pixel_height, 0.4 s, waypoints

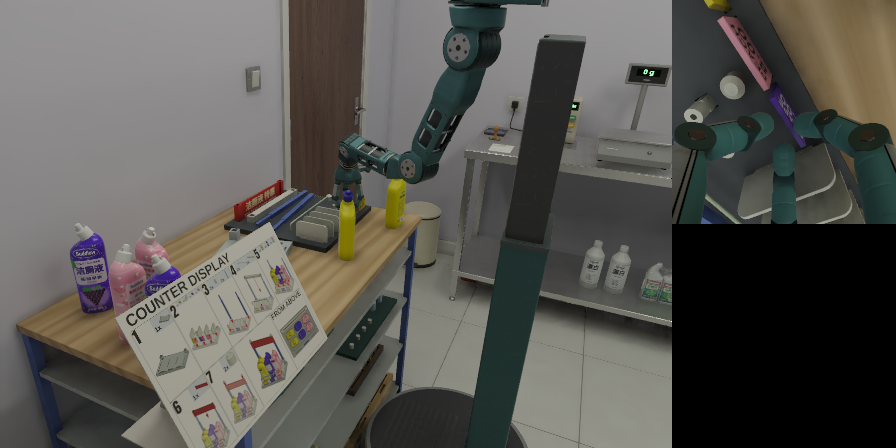R 52 648 1599, 1 100 -1, 10 -1 -99, 20, tips 0 -18 152, 16 9 152, -16 9 153. Base. Camera 718, 1 41 91, 100 -2 0

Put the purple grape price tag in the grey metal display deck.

R346212047501501502501t500500500i500500500m500500500 B500500500
